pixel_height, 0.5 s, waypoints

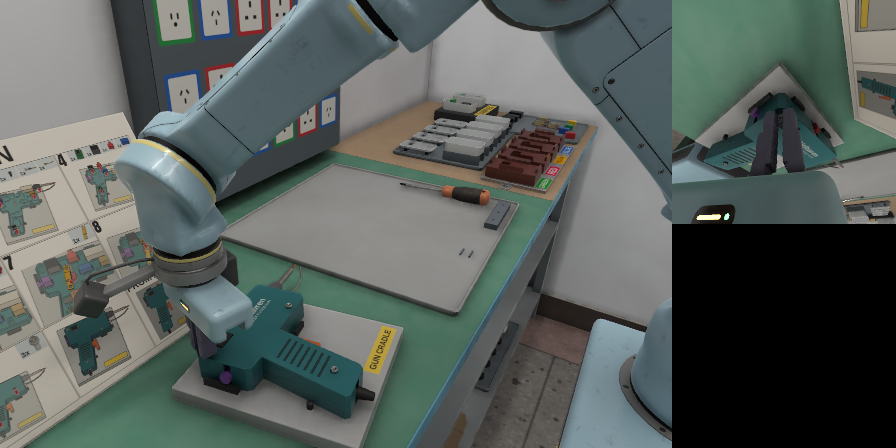R -139 349 399, 0 100 1, -67 -1 74, 7. Base. Camera 414, 1 46 89, 100 -1 0

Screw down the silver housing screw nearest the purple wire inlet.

R202337065500546500494 B500500500
